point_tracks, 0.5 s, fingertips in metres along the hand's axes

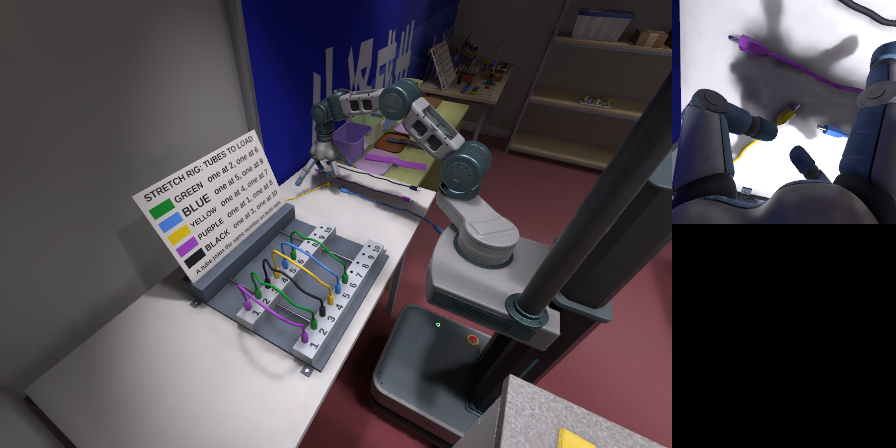R -43 -190 1231, -1 75 66, 59 53 -61, 27, tips 0 -23 128, 124 0 138, 0 23 128, -124 0 138. Base. Camera 1515, 1 -75 -66
0: (323.8, 148.0, 1.152)
1: (321.0, 172.9, 1.245)
2: (327.6, 178.1, 1.216)
3 thumb: (0.000, -0.023, 0.128)
4 index: (0.124, 0.000, 0.138)
5 middle: (0.000, 0.023, 0.128)
6 ring: (-0.124, 0.000, 0.138)
base: (0.000, 0.000, 0.000)

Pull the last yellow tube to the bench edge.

0: (324.9, 160.1, 1.189)
1: (322.0, 183.5, 1.282)
2: (328.6, 188.7, 1.254)
6 ring: (-0.123, 0.000, 0.139)
